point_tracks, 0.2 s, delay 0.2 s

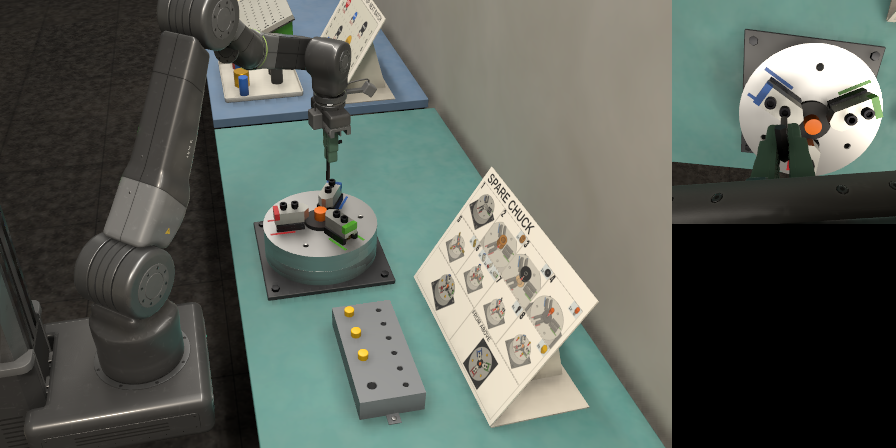R -11 -151 1614, 1 81 59, 39 54 -75, 8. Base. Camera 1051, 0 -81 -59
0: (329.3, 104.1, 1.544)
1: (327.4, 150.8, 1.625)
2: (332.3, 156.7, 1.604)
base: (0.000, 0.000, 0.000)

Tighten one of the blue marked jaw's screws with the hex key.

0: (328.3, 100.7, 1.549)
1: (324.5, 149.6, 1.622)
2: (333.0, 151.2, 1.616)
